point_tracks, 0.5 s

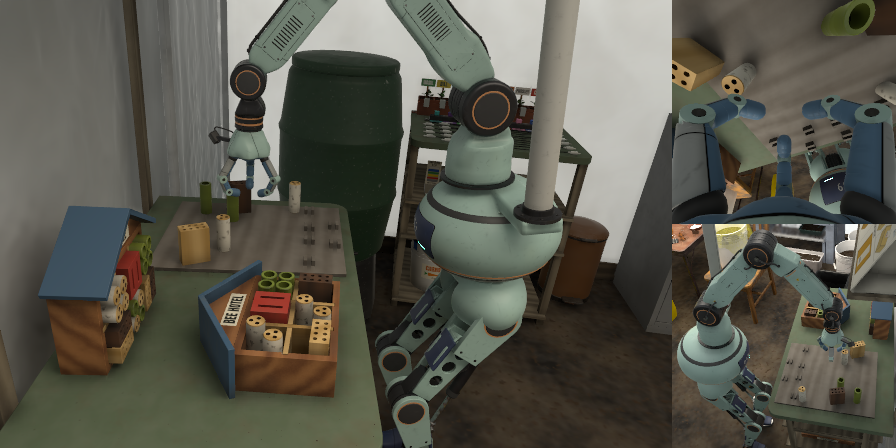R -195 -68 1184, -7 90 42, 81 -20 55, 45, tips 0 -31 132, 26 15 133, -26 15 133. Base. Camera 581, 7 -90 -43
0: (248.1, 140.8, 1.133)
1: (235.0, 195.0, 1.166)
2: (260.9, 190.2, 1.202)
3: (0.000, -0.031, 0.132)
4: (0.026, 0.015, 0.133)
5: (-0.026, 0.015, 0.133)
base: (0.000, 0.000, 0.000)

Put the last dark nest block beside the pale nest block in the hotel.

0: (236.6, 126.3, 1.237)
1: (223.6, 175.5, 1.275)
2: (249.7, 173.5, 1.301)
4: (0.026, 0.016, 0.133)
5: (-0.026, 0.015, 0.132)
